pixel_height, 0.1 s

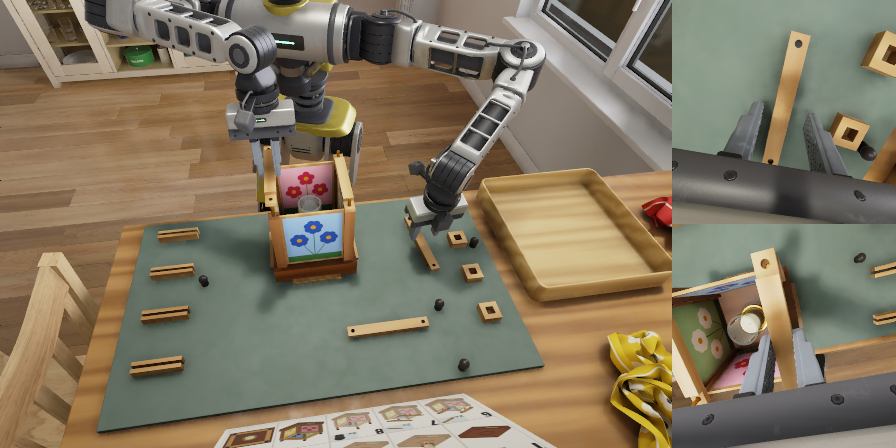R -125 477 552, 2 98 -17, -99 0 -14, 19. L 196 669 560, -5 98 17, 97 0 26, 42. Base. Camera 732, 0 75 66, 100 0 0

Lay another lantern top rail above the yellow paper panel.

R268169252500500500481 L423231063 B500500500
